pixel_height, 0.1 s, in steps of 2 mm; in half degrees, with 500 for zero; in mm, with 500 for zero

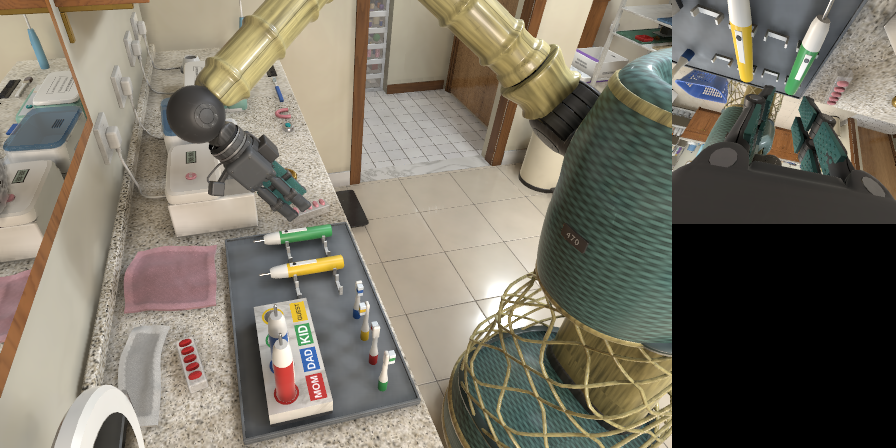R -74 503 681, 59 80 14, -23 0 97, 34. Camera 1428, 1 63 77, 100 -1 0

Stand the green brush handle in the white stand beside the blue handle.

R289206451504500483500
